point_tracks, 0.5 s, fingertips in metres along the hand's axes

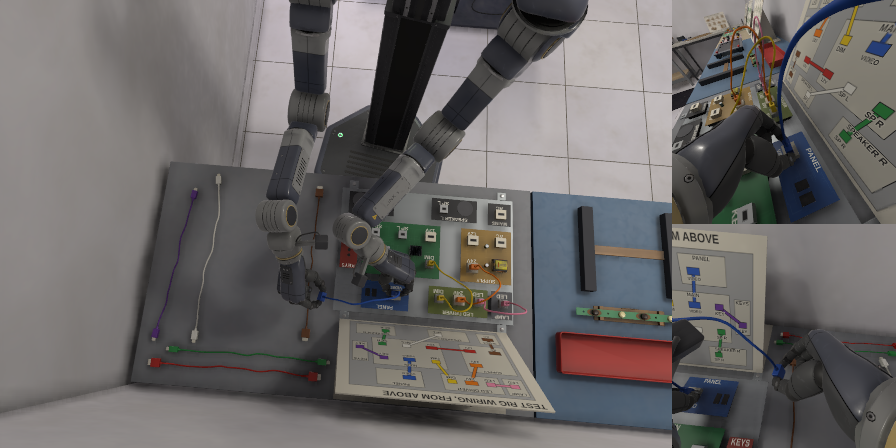R -38 165 1075, 50 36 79, -30 93 -23, 7, tips 16 31 124, 15 62 126, 7 45 62, -10 43 56, -22 42 51. L 149 169 1156, 2 64 77, -99 -9 10, 7, tips 16 -31 124, 15 -61 125, 7 -45 63, -10 -43 56, -22 -42 51. Base. Camera 1206, 1 -24 -97
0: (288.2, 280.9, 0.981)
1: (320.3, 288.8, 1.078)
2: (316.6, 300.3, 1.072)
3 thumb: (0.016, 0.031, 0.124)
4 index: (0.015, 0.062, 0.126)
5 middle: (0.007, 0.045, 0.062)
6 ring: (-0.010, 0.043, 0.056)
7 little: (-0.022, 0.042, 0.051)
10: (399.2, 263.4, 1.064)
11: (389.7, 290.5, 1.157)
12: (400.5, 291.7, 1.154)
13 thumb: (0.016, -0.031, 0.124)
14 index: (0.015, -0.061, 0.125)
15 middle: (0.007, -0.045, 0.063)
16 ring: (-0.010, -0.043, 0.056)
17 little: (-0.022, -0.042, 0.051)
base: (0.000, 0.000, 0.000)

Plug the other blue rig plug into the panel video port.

0: (288.2, 281.4, 0.981)
1: (319.8, 290.8, 1.078)
2: (317.1, 299.1, 1.073)
3 thumb: (0.017, 0.040, 0.122)
4 index: (0.017, 0.052, 0.123)
7 little: (-0.022, 0.042, 0.052)
10: (399.5, 264.9, 1.077)
11: (391.2, 291.3, 1.171)
12: (399.2, 292.2, 1.169)
13 thumb: (0.019, -0.062, 0.111)
14 index: (0.021, -0.032, 0.112)
